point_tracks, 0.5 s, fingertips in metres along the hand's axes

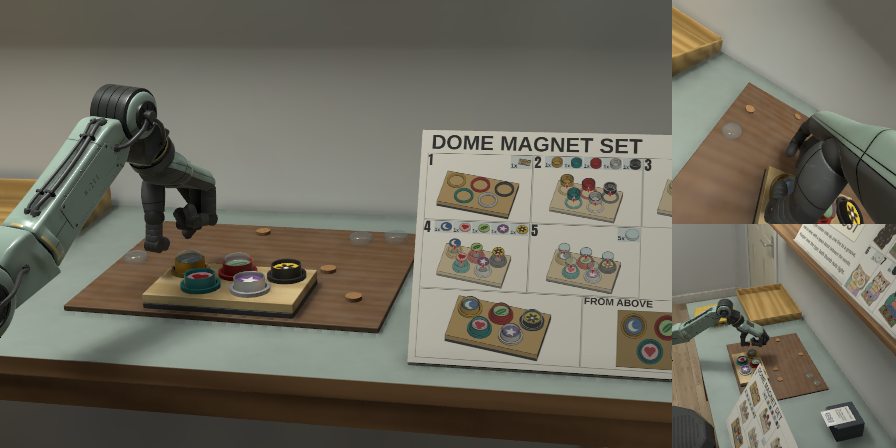R -235 31 1663, 3 95 32, 46 -30 84, 26, tips 22 25 129, 22 87 131, 8 53 89, -13 48 79. Base. Camera 622, -3 -95 -32
0: (170.8, 166.3, 1.624)
1: (167.7, 249.1, 1.644)
2: (185.6, 239.3, 1.682)
3 thumb: (0.022, 0.025, 0.129)
4 index: (0.022, 0.087, 0.131)
5 middle: (0.008, 0.053, 0.089)
6 ring: (-0.013, 0.048, 0.079)
base: (0.000, 0.000, 0.000)

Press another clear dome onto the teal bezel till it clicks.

0: (133.1, 167.3, 1.699)
1: (131.2, 246.5, 1.718)
2: (147.9, 236.9, 1.758)
3 thumb: (0.021, 0.025, 0.129)
